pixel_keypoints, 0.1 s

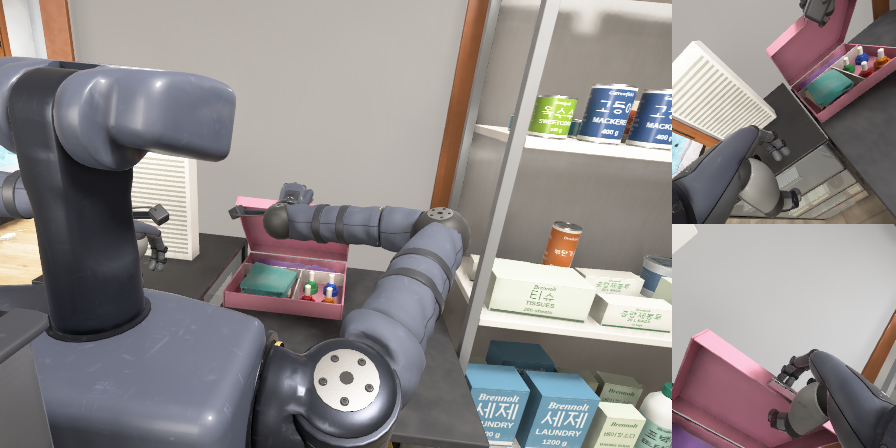R -112 -36 961, 0 35 94, 11 -93 35, 39, tips 15 20 124, 23 75 126, 7 73 125, -10 40 66, -21 39 60. L -383 99 758, -9 92 38, -8 37 -92, 48, tips 15 -15 124, 24 -78 125, 6 -79 125, -9 -40 65, -21 -39 60. Base. Camera 545, 9 -94 -33

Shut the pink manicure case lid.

R450447503454495501458460504t500500500i500499500m499500500r500500499l500500500 L306489501304583505320560497t500500500i500500500m500500500l500500500 B500500500
